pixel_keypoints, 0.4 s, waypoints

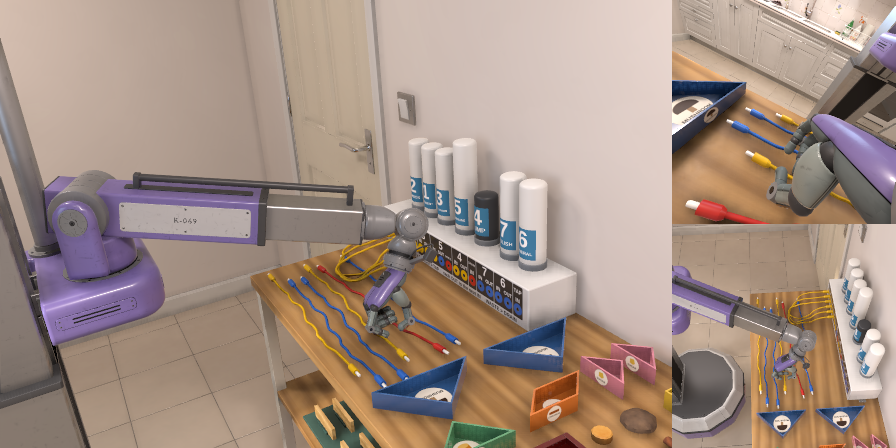R 121 228 1339, 31 94 16, -89 34 -30, 7, tips 17 30 104, 18 66 105, 6 36 87, -9 31 78, -18 32 70. Base. Camera 767, -11 -92 -38

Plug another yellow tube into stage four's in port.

R547611494t500500500i500499499m500500500r500500499l500500500 B500500500
